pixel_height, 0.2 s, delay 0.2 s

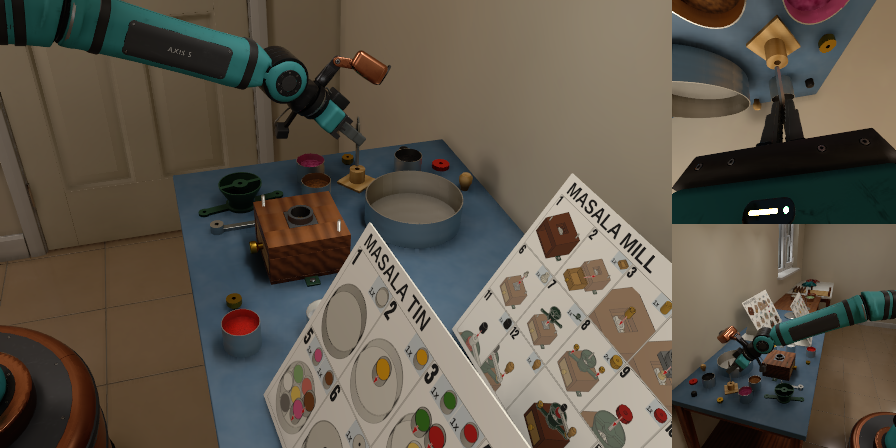R 47 637 1188, 64 71 29, -41 0 91, 6. Camera 747, 0 58 81, 100 -1 0

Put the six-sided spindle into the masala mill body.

R341133153500502500494
